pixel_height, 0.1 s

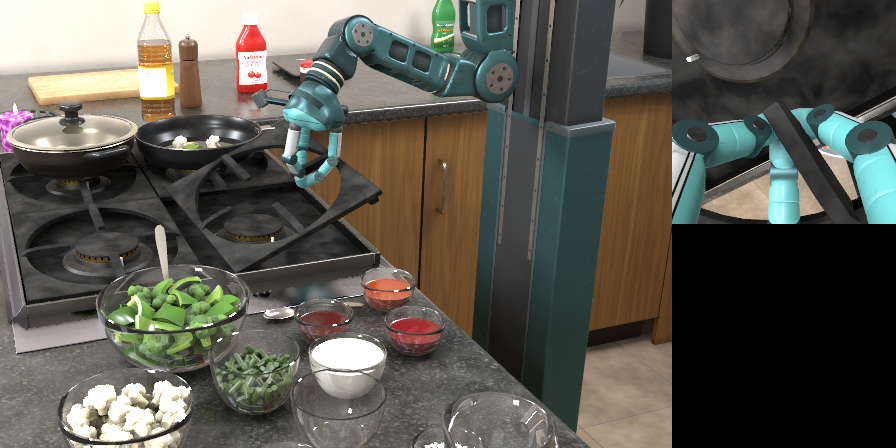R -45 490 1433, -12 99 -5, 66 11 74, 0, tips 0 -7 150, 8 4 151, -3 2 148. Base. Camera 582, 0 37 93, 100 -1 0

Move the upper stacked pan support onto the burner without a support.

R308180089501496501536t500527481i465480466m528484473 B500500500
